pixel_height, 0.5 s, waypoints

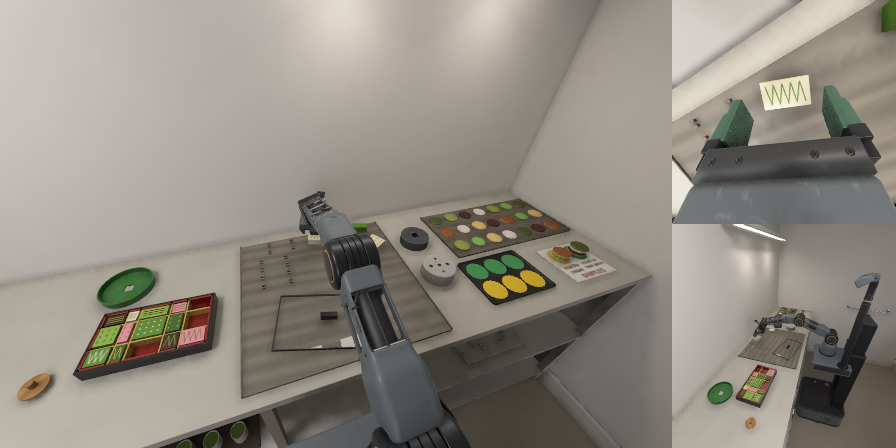R -75 597 763, 1 86 50, 100 1 -2, 87. Base. Head -18 37. Camera 682, 0 60 80, 100 0 0

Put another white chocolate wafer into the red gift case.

R316230057 B500500500
